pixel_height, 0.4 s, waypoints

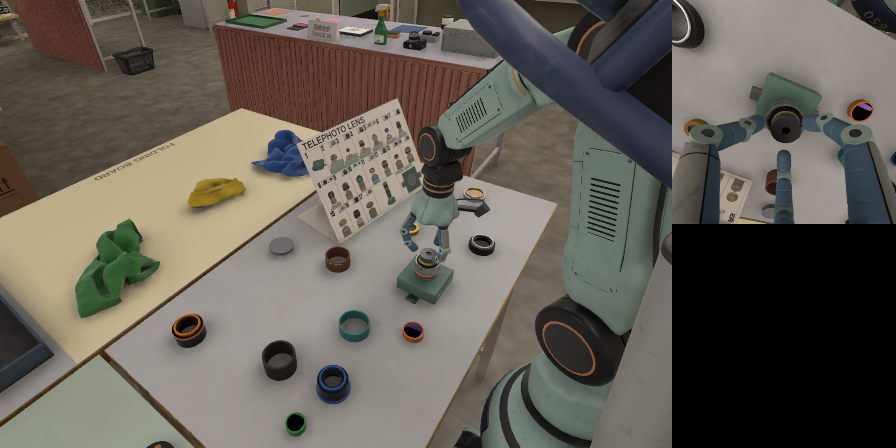R 181 593 661, 0 100 0, -70 0 -71, 48, tips 0 -33 146, 28 15 146, -27 16 146. Base. Camera 701, -2 62 79, 100 4 0

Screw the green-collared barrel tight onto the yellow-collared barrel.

R435204119500474500514t500494501i506504501m493504501
